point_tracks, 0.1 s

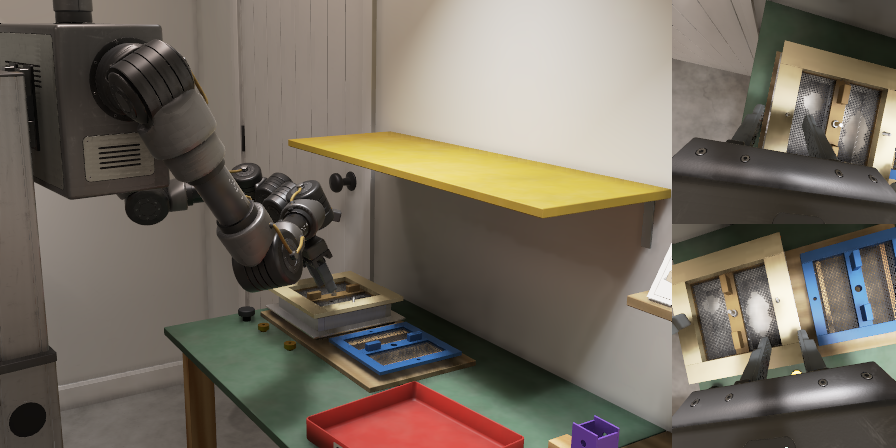R -23 129 1806, 39 82 43, 50 21 -84, 38. L -60 98 1998, 38 82 43, 50 21 -84, 54. Base. Camera 1456, 0 -97 -24
0: (301.9, 237.8, 1.754)
1: (317.9, 278.8, 1.830)
2: (331.0, 285.9, 1.781)
10: (289.8, 223.2, 1.946)
11: (317.4, 267.8, 1.967)
12: (302.9, 260.0, 2.029)
base: (0.000, 0.000, 0.000)

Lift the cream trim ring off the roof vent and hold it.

0: (302.0, 237.8, 1.754)
1: (317.9, 278.9, 1.830)
2: (331.0, 286.0, 1.781)
10: (289.2, 231.2, 1.949)
11: (316.9, 275.7, 1.970)
12: (302.2, 267.7, 2.033)
